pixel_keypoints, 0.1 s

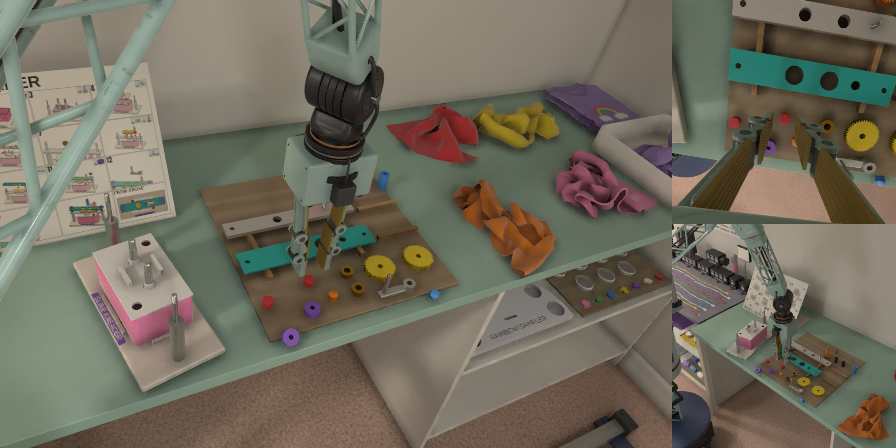R -42 61 985, -16 74 65, 87 -20 44, 35. Base. Camera 780, 14 -74 -66

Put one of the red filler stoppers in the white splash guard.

R484477501460558502488547502 B500500500
